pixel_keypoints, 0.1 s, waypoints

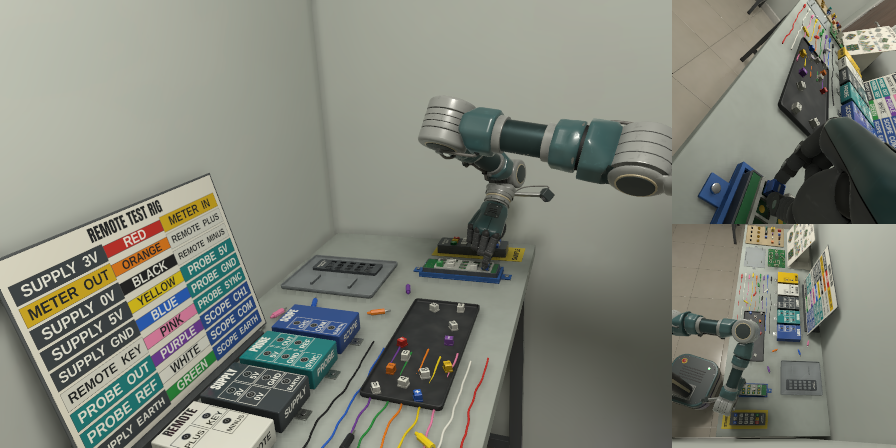R 349 89 1261, -14 94 31, -45 22 -87, 0, tips 15 37 124, 16 59 125, 7 45 63, -11 43 56, -22 41 51. Base. Camera 561, -10 -94 -32

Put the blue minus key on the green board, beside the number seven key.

R660484501650554501648558501t502512496i502488496m500499501r500499500l500500501 B500500500
